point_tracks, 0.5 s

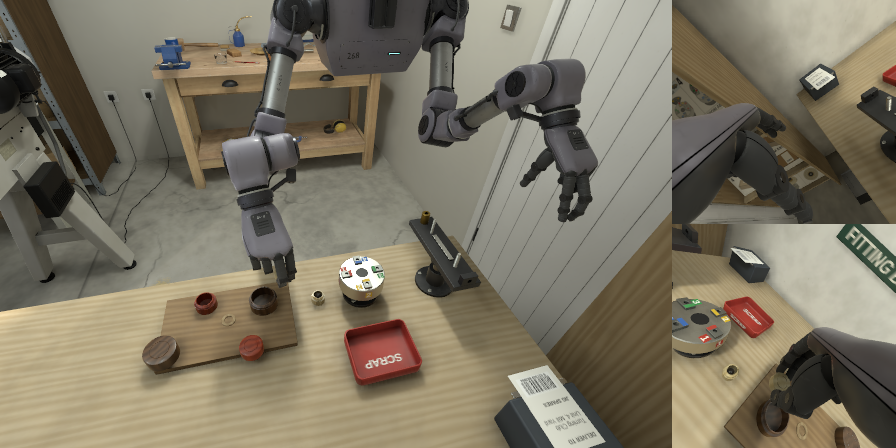R -107 92 641, -2 76 65, 43 59 -68, 21, tips 15 29 124, 22 66 125, 5 65 124, -12 42 56, -28 39 51. L 425 -53 664, -2 76 65, -28 -63 73, 96, tips 15 12 123, 26 -105 124, 5 -106 125, -11 -40 66, -27 -38 60. Base. Camera 600, 2 -76 -65
0: (274.2, 223.2, 0.563)
1: (277.3, 262.6, 0.655)
2: (284.0, 277.2, 0.626)
3: (0.015, 0.029, 0.124)
4: (0.022, 0.066, 0.125)
5: (0.005, 0.065, 0.124)
6: (-0.012, 0.042, 0.056)
7: (-0.028, 0.039, 0.051)
10: (573.4, 142.3, 0.586)
11: (524.4, 181.4, 0.706)
12: (567.1, 214.0, 0.621)
13: (0.015, 0.012, 0.123)
14: (0.026, -0.105, 0.124)
15: (0.005, -0.106, 0.125)
16: (-0.011, -0.040, 0.066)
17: (-0.027, -0.038, 0.060)
base: (0.000, 0.000, 0.000)

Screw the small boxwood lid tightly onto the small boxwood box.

0: (315.3, 235.8, 0.601)
1: (313.9, 274.0, 0.687)
2: (319.5, 282.9, 0.669)
3: (0.019, 0.057, 0.113)
4: (0.021, 0.050, 0.120)
5: (0.005, 0.052, 0.119)
6: (-0.011, 0.041, 0.056)
7: (-0.027, 0.039, 0.052)
10: (573.4, 142.3, 0.586)
11: (524.3, 181.4, 0.706)
12: (567.1, 214.0, 0.622)
17: (-0.027, -0.037, 0.061)
